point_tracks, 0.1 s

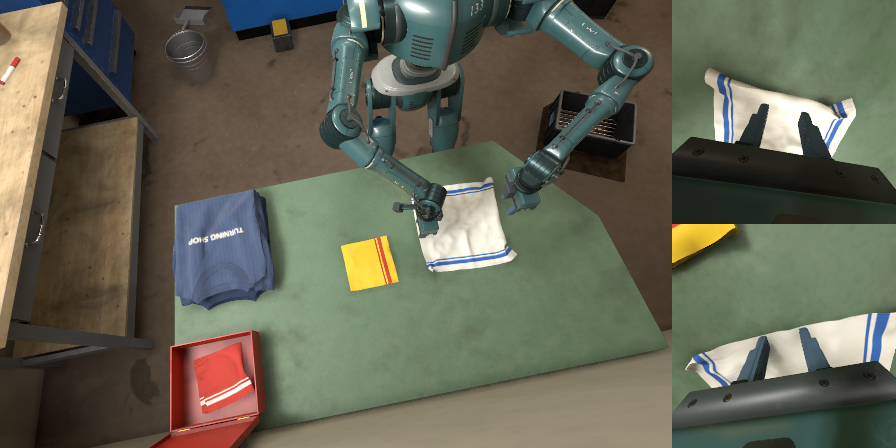R 270 12 1089, 8 39 92, -9 -91 40, 41. L 510 -58 1013, 8 38 92, 9 92 -39, 41. Base. Camera 1843, -8 -38 -92
0: (426.3, 210.9, 0.979)
1: (422.0, 235.9, 1.077)
2: (418.4, 218.1, 1.101)
10: (525.1, 183.3, 0.902)
11: (510.8, 212.5, 1.001)
12: (504.9, 194.1, 1.025)
base: (0.000, 0.000, 0.000)

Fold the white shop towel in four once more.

0: (426.2, 211.2, 0.980)
1: (422.0, 236.1, 1.078)
2: (418.3, 218.4, 1.103)
10: (524.5, 183.7, 0.904)
11: (510.2, 212.9, 1.002)
12: (504.5, 194.5, 1.026)
